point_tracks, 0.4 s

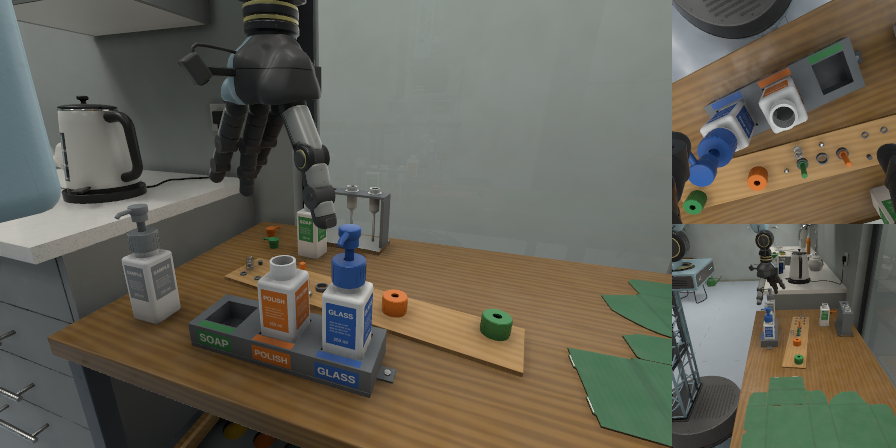R -72 -39 423, -1 95 32, -66 -25 71, 152, tips 0 -90 177, 30 122 159, 0 89 178, -30 125 157. Base. Camera 339, 0 -95 -32
0: (273.5, 91.0, 0.384)
1: (320.7, 207.1, 0.362)
2: (246.5, 181.3, 0.484)
3: (0.000, -0.090, 0.177)
4: (0.030, 0.122, 0.159)
5: (0.000, 0.089, 0.178)
6: (-0.030, 0.125, 0.157)
base: (0.000, 0.000, 0.000)

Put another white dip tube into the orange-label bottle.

0: (282.9, 91.9, 0.402)
1: (330.1, 201.7, 0.384)
2: (252.9, 179.6, 0.497)
3: (0.000, -0.086, 0.176)
4: (0.030, 0.125, 0.157)
5: (0.000, 0.083, 0.178)
6: (-0.030, 0.124, 0.158)
